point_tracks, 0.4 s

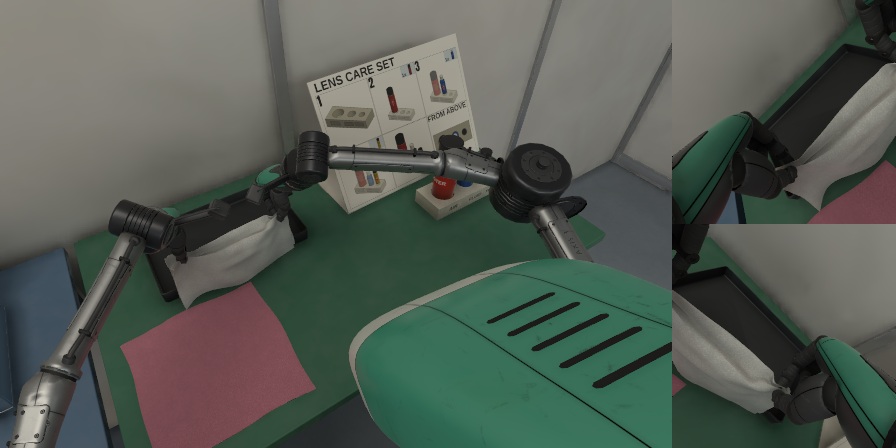R -115 -20 861, 1 68 74, -68 -53 50, 0, tips 16 39 123, 17 55 123, 6 45 63, -10 43 56, -22 42 51. L -280 54 790, -1 67 74, 36 70 -62, 0, tips 17 -38 124, 18 -53 125, 6 -45 63, -10 -43 56, -22 -42 51. Base. Camera 707, -3 -70 -71
0: (269.3, 166.1, 0.773)
1: (279.9, 215.7, 0.856)
2: (273.7, 210.4, 0.866)
3: (0.016, 0.039, 0.123)
4: (0.017, 0.055, 0.123)
5: (0.006, 0.045, 0.063)
6: (-0.010, 0.043, 0.056)
7: (-0.022, 0.042, 0.051)
10: (160.9, 207.0, 0.700)
11: (180.9, 257.2, 0.784)
12: (179.4, 249.0, 0.796)
13: (0.017, -0.038, 0.124)
14: (0.018, -0.053, 0.125)
15: (0.006, -0.045, 0.063)
16: (-0.010, -0.043, 0.056)
17: (-0.022, -0.042, 0.051)
base: (0.000, 0.000, 0.000)

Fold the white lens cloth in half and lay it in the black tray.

0: (258.0, 163.6, 0.835)
1: (264.8, 204.7, 0.929)
2: (259.1, 199.0, 0.937)
3: (0.017, 0.048, 0.119)
4: (0.018, 0.047, 0.120)
6: (-0.011, 0.042, 0.056)
7: (-0.021, 0.041, 0.051)
10: (157.4, 200.6, 0.761)
11: (173.1, 241.7, 0.854)
12: (171.5, 233.6, 0.864)
13: (0.017, -0.051, 0.119)
14: (0.019, -0.041, 0.121)
16: (-0.010, -0.044, 0.055)
